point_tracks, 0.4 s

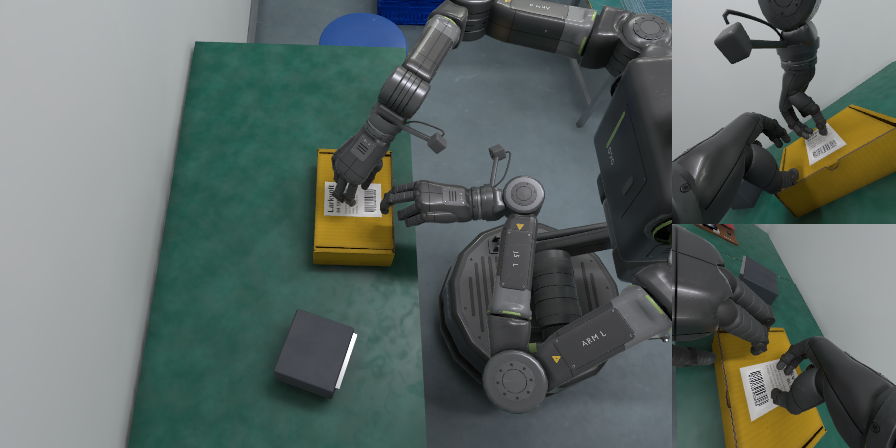R 42 -64 1080, -5 45 89, -71 60 -35, 28, tips 15 25 124, 24 69 126, 6 69 125, -10 41 65, -21 39 59. L 117 -26 1038, -64 31 71, 77 30 56, 41, tips 15 -19 124, 24 -75 126, 6 -75 125, -10 -40 66, -22 -39 60. Base. Camera 1818, 3 -44 -90
0: (362.4, 155.6, 0.973)
1: (365.0, 183.0, 1.089)
2: (347.7, 197.5, 1.072)
3: (0.015, 0.025, 0.124)
4: (0.024, 0.069, 0.126)
5: (0.006, 0.069, 0.125)
6: (-0.010, 0.041, 0.065)
7: (-0.021, 0.039, 0.059)
10: (447.1, 186.5, 0.953)
11: (408.5, 214.3, 1.055)
12: (385.6, 204.2, 1.020)
13: (0.015, -0.019, 0.124)
14: (0.024, -0.075, 0.126)
15: (0.006, -0.075, 0.125)
16: (-0.010, -0.040, 0.066)
17: (-0.022, -0.039, 0.060)
base: (0.000, 0.000, 0.000)

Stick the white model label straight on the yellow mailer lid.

0: (374.4, 163.0, 0.991)
1: (376.3, 188.2, 1.107)
2: (359.3, 202.8, 1.090)
3: (0.015, 0.025, 0.125)
5: (0.006, 0.069, 0.126)
6: (-0.010, 0.041, 0.066)
10: (447.4, 227.3, 0.875)
11: (408.1, 251.5, 0.980)
12: (382.6, 239.8, 0.950)
17: (-0.022, -0.039, 0.059)
